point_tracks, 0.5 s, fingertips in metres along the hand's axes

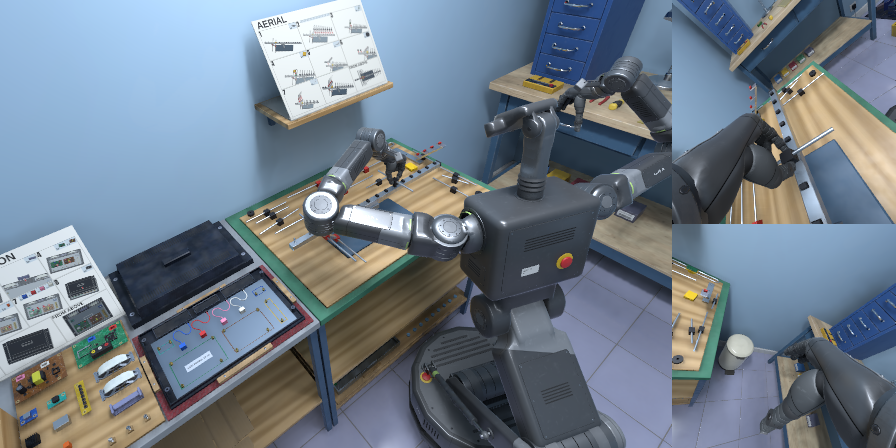R 751 -345 1258, 4 68 73, -19 -71 67, 96, tips 15 -12 123, 21 106 124, 4 106 125, -13 107 122, -28 104 102. L 204 -155 1340, 5 73 68, -76 47 -45, 5, tips 15 -32 124, 16 -60 125, 7 -45 63, -10 -43 56, -22 -42 51. Base. Camera 1739, -6 -75 -66
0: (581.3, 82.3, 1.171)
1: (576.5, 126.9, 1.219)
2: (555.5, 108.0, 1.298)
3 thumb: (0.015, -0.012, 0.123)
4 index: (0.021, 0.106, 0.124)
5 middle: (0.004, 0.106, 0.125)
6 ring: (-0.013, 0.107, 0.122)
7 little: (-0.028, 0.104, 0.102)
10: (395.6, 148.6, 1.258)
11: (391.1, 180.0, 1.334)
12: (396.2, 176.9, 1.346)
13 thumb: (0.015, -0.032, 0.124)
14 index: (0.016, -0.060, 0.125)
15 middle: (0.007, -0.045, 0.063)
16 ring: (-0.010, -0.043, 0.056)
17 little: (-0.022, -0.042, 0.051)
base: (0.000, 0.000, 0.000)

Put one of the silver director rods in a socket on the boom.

0: (581.4, 82.3, 1.171)
1: (576.5, 126.9, 1.219)
2: (555.5, 108.0, 1.298)
10: (395.6, 151.0, 1.264)
11: (391.6, 181.7, 1.341)
12: (395.6, 179.3, 1.350)
13 thumb: (0.017, -0.045, 0.120)
14 index: (0.018, -0.048, 0.121)
15 middle: (0.007, -0.045, 0.062)
16 ring: (-0.011, -0.043, 0.056)
17 little: (-0.021, -0.042, 0.051)
